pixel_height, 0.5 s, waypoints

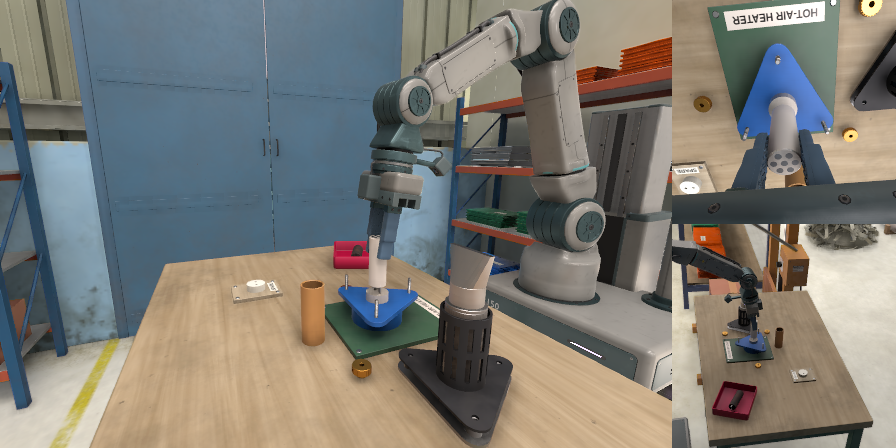R 68 140 485, -14 99 -6, 37 0 -93, 28. Camera 270, 0 20 98, 100 0 0

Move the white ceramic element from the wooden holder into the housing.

R378251124500500500472
